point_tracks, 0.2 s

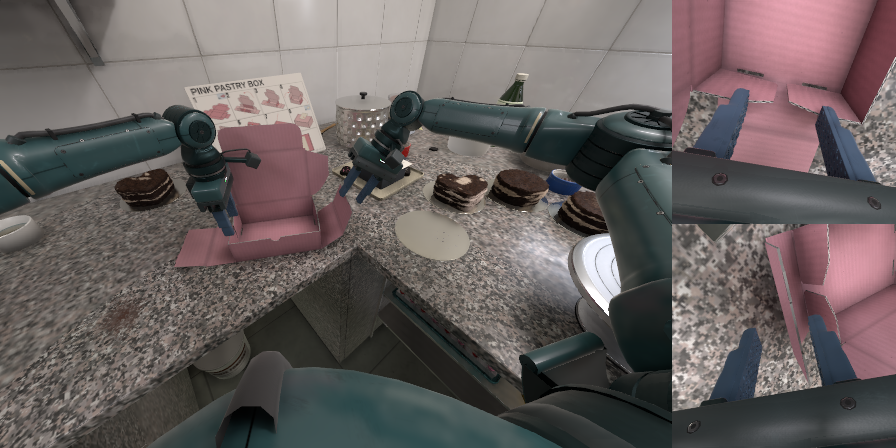R 39 -71 541, -50 71 49, -84 -27 -47, 40. L -243 -7 515, 1 74 68, 20 66 -72, 57. Base. Head -15 42. Camera 411, 0 -74 -67
0: (381.3, 150.2, 0.483)
1: (361.1, 197.5, 0.556)
2: (341.0, 189.2, 0.527)
10: (209.2, 173.5, 0.434)
11: (226.8, 231.2, 0.487)
12: (231.7, 209.4, 0.543)
base: (0.000, 0.000, 0.000)
head: (-0.264, 0.734)

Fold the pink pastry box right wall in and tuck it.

0: (393.5, 169.8, 0.524)
1: (363.3, 209.0, 0.584)
2: (348.3, 197.3, 0.549)
10: (210.5, 176.8, 0.439)
11: (227.3, 233.9, 0.491)
12: (232.3, 212.1, 0.548)
head: (-0.266, 0.733)
